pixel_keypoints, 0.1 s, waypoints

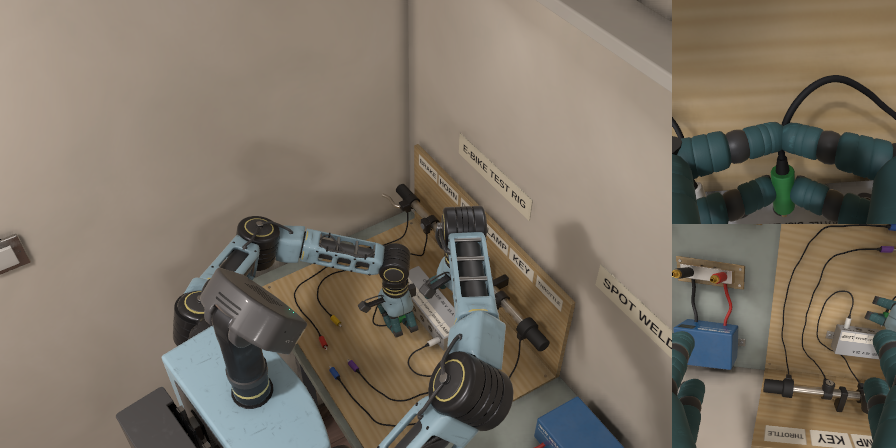R 228 157 1498, 7 70 71, -60 -54 59, 112, tips 19 -66 131, 19 66 131, -19 66 131, -19 -66 131. L 144 241 1925, 7 70 71, -38 -64 67, 0, tips 19 4 108, 19 -6 108, -19 -12 107, -19 11 107. Base. Camera 2398, -7 -70 -71

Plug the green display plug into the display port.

R624561500646658500598594500 L565611510564654510568663510t500485485i500521476m500521478r500479479 B500500500
